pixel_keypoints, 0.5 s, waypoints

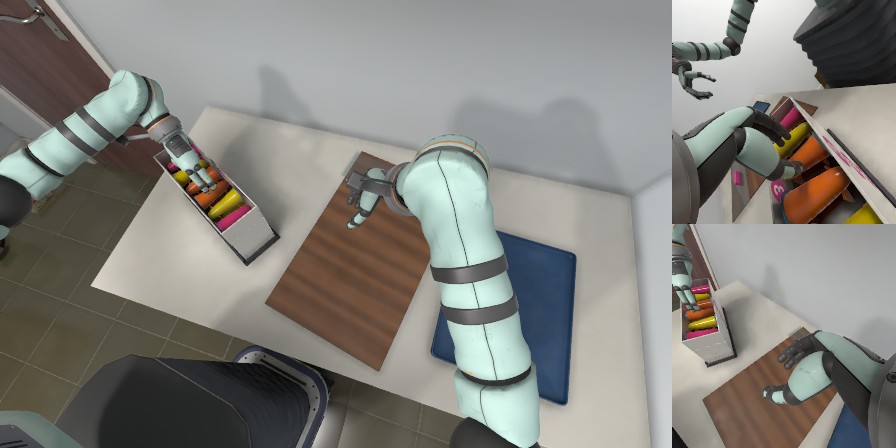R 28 -20 492, -47 56 68, 11 -73 68, 37, tips 13 15 105, 18 65 106, 3 64 105. L -296 -89 685, 12 52 85, -71 -55 44, 33, tips 12 -17 105, 18 -62 105, 3 -62 106. Base. Camera 760, -5 -42 -91

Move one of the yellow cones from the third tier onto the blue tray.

R562401500t500500500i500500500m500500500 L324356437t500500500i500500500m500500500 B500500500
